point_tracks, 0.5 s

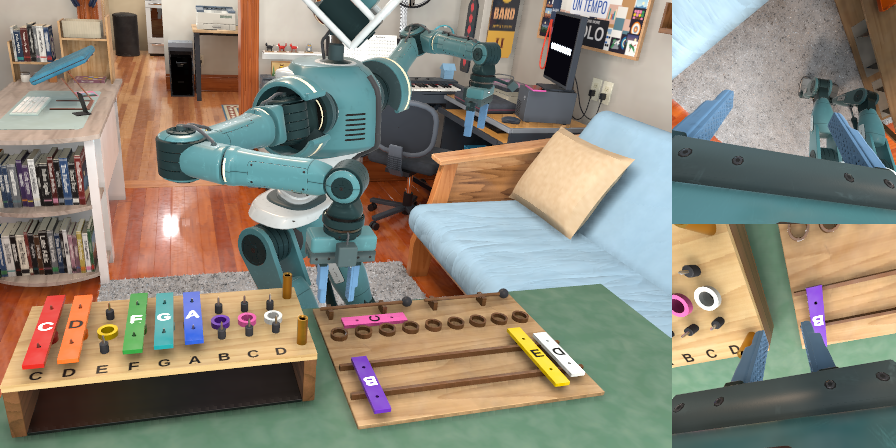R 0 122 1009, -9 91 41, 96 -3 26, 39. L 402 -278 1678, -6 91 41, -51 32 -80, 110. Base. Camera 704, 6 -91 -41
0: (341.1, 230.6, 0.959)
1: (318.3, 293.8, 1.001)
2: (351.2, 291.8, 1.017)
10: (480.4, 85.3, 1.628)
11: (466.2, 131.5, 1.626)
12: (480.6, 122.9, 1.729)
base: (0.000, 0.000, 0.000)

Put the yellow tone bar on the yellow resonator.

0: (407.0, 251.4, 0.992)
1: (382.9, 311.7, 1.035)
2: (414.0, 309.3, 1.049)
10: (480.4, 85.3, 1.629)
11: (466.3, 131.5, 1.626)
12: (480.6, 122.9, 1.729)
